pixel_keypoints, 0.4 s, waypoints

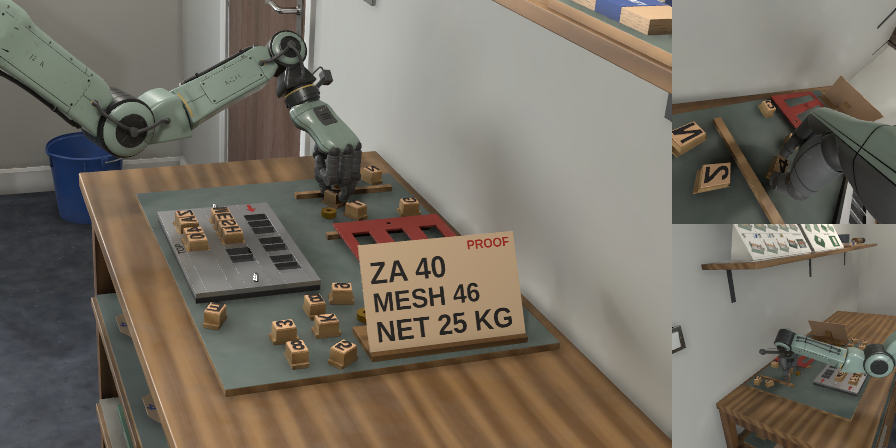R -1 -62 2038, -3 92 40, 69 30 -65, 13, tips 20 33 149, 21 77 150, 8 52 88, -13 49 78. Base. Camera 819, 5 -91 -41

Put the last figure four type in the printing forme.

R500349499495441497502445501t501514496i502486496m500500494r500500494 B501500500
